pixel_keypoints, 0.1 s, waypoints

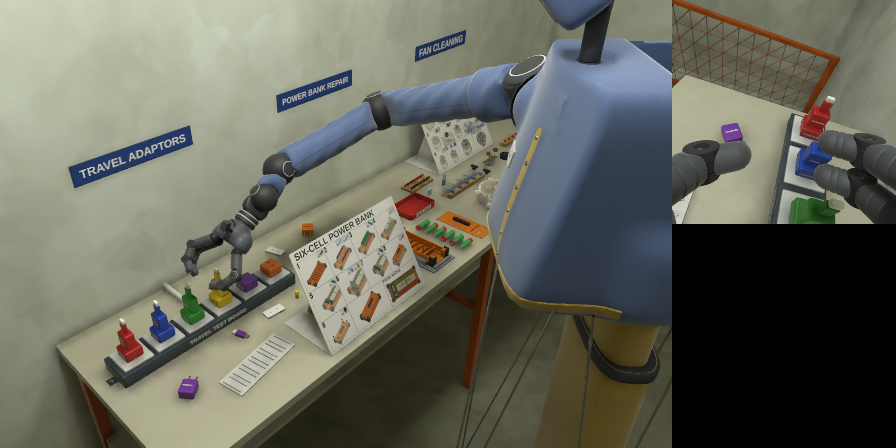R -343 141 1467, -58 79 -19, -79 -49 37, 53, tips 0 -39 162, 15 37 164, -15 37 164. Base. Camera 1134, -1 -84 -54

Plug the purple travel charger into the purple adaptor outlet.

R382535463369607480349588475t500500500i500500500m500500500 B500500500
